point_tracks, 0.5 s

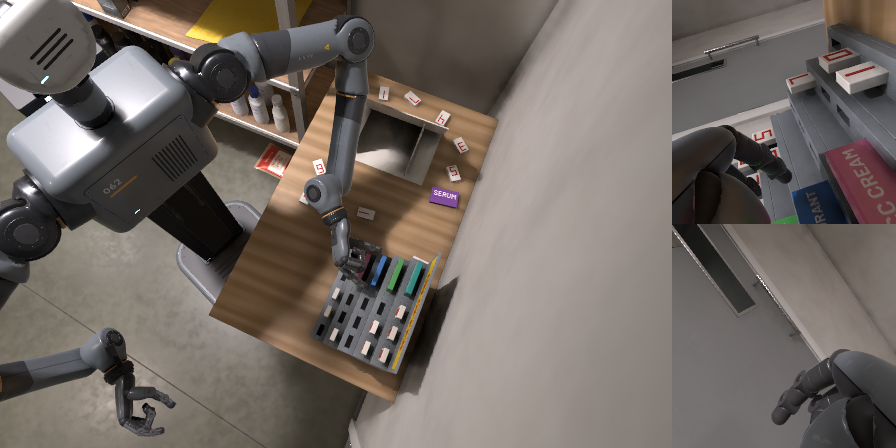R -396 442 938, 93 34 11, -26 86 -43, 23, tips 16 19 123, 26 74 125, 6 44 75, -13 40 67. L 83 105 1015, 84 49 23, 38 -84 38, 55, tips 17 2 125, 28 -93 127, 6 -45 64, -14 -43 56. Base. Camera 1145, 0 -31 -95
0: (110.4, 400.7, 0.924)
1: (166.7, 406.0, 0.947)
2: (158.3, 426.1, 0.929)
3: (0.016, 0.019, 0.123)
4: (0.026, 0.074, 0.125)
5: (0.006, 0.044, 0.075)
6: (-0.013, 0.040, 0.067)
10: (327.6, 242.4, 0.988)
11: (373.8, 252.3, 1.029)
12: (363.2, 278.9, 1.001)
13: (0.017, 0.002, 0.125)
14: (0.028, -0.093, 0.127)
15: (0.006, -0.045, 0.064)
16: (-0.014, -0.043, 0.056)
base: (0.000, 0.000, 0.000)

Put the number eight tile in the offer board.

0: (110.3, 400.9, 0.925)
1: (166.6, 406.0, 0.947)
2: (158.2, 426.3, 0.929)
4: (0.025, 0.074, 0.125)
5: (0.006, 0.044, 0.074)
10: (313.1, 247.8, 0.945)
11: (358.4, 258.2, 0.998)
12: (346.3, 279.3, 0.997)
13: (0.017, -0.010, 0.123)
14: (0.027, -0.083, 0.125)
15: (0.006, -0.044, 0.075)
16: (-0.014, -0.041, 0.066)
